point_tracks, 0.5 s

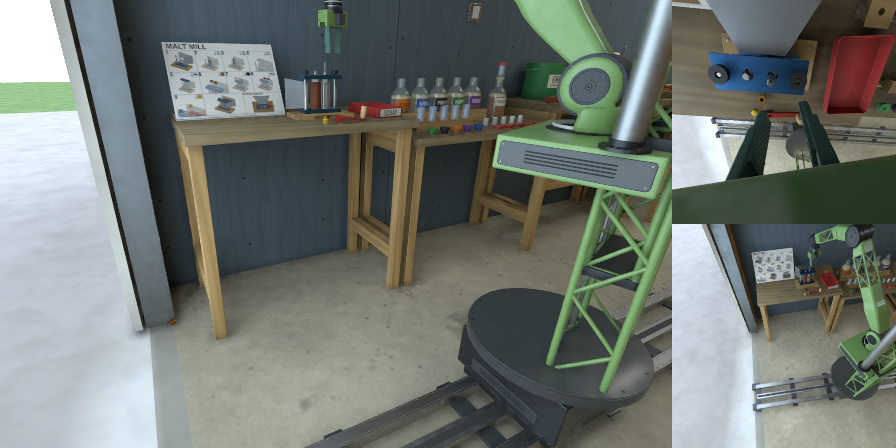R -11 -640 1429, -1 92 40, 71 -27 65, 37. Base. Camera 1018, 1 -92 -40
0: (332.3, 16.0, 1.381)
1: (326.6, 52.1, 1.410)
2: (337.4, 52.4, 1.447)
base: (0.000, 0.000, 0.000)

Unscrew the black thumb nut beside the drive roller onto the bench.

0: (334.2, 32.2, 1.430)
1: (327.2, 66.7, 1.465)
2: (340.3, 66.8, 1.490)
